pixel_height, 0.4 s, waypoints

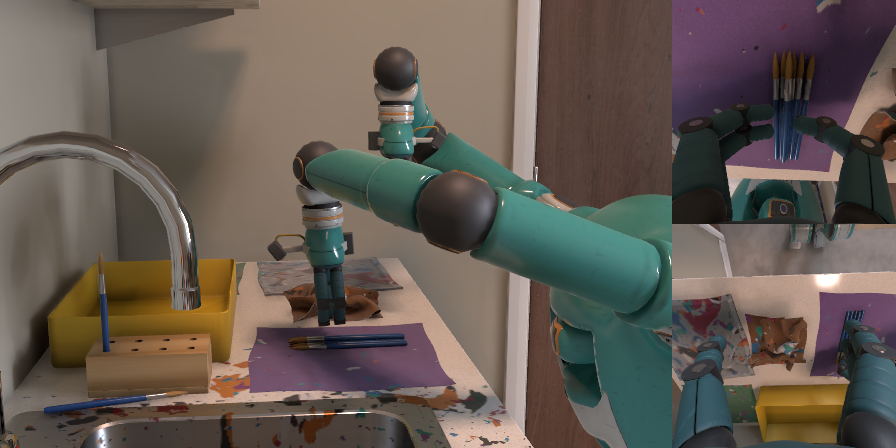R 100 236 1387, 1 100 0, 11 0 -99, 126, tips 0 -75 146, 12 74 147, -12 74 147. L -11 372 1190, 6 100 0, -9 0 100, 19, tips 0 18 129, 12 -18 131, -12 -17 131. Base. Camera 412, 0 18 98, 100 1 0

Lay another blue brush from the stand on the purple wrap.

L304303077493498553501t500500500i500500500m500500500 B500500500
